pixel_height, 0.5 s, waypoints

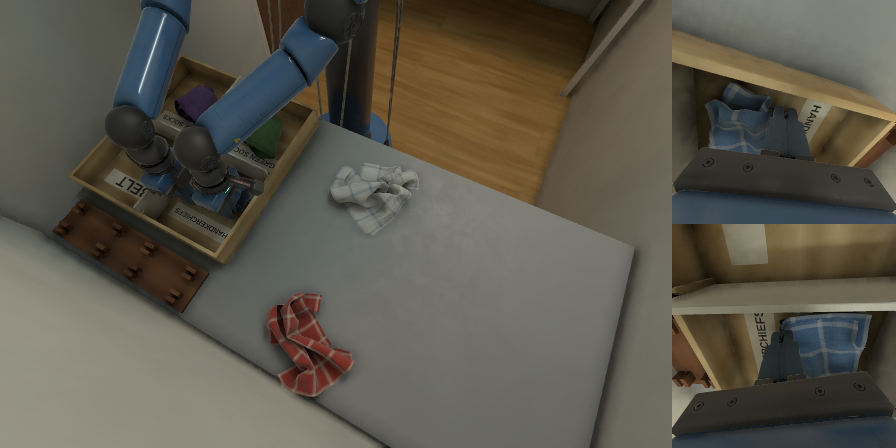R -375 689 352, 3 99 -11, 35 9 93, 3. L -277 690 315, -10 99 -6, -35 -9 -93, 4. Base. Camera 731, -4 93 37, 100 4 0

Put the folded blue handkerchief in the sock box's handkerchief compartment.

R187201036500500500497 L226214036500500500496 B500500500
